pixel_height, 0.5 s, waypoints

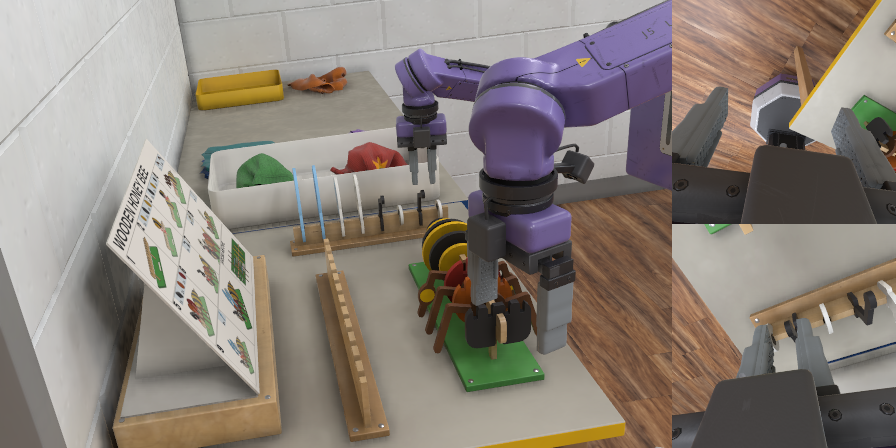R 125 536 1331, 0 100 2, -100 0 8, 23. L 143 400 607, 0 100 0, -43 0 90, 94. Base. Camera 688, -4 42 90, 100 10 0

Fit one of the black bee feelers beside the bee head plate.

R417188102501476500500 L515312288 B500500500
